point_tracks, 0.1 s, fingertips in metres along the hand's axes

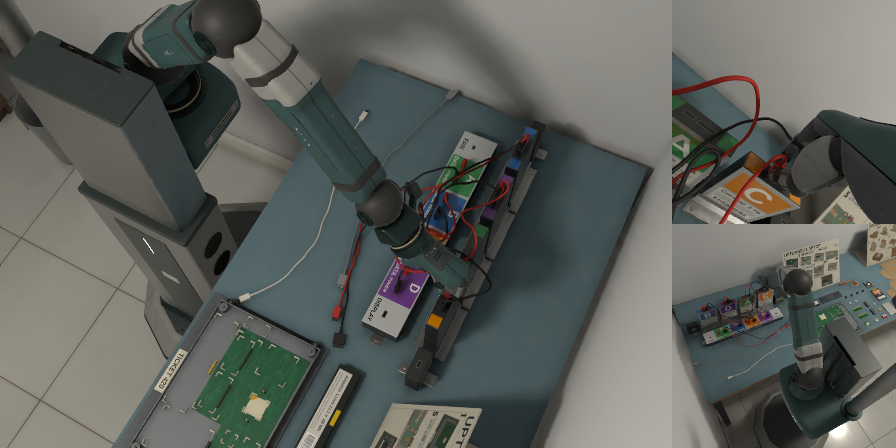R 195 116 1336, 14 55 83, 81 42 -41, 0, tips 14 39 123, 17 55 125, 7 45 62. Base. Camera 1431, -7 -44 -89
0: (446.1, 254.6, 1.237)
1: (442.2, 287.3, 1.340)
2: (452.1, 292.6, 1.332)
3 thumb: (0.014, 0.039, 0.123)
4 index: (0.017, 0.055, 0.125)
5 middle: (0.007, 0.045, 0.062)
base: (0.000, 0.000, 0.000)

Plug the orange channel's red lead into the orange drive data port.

0: (446.5, 256.4, 1.242)
1: (441.9, 288.5, 1.346)
2: (451.8, 293.8, 1.337)
3 thumb: (0.018, 0.060, 0.115)
4 index: (0.021, 0.033, 0.115)
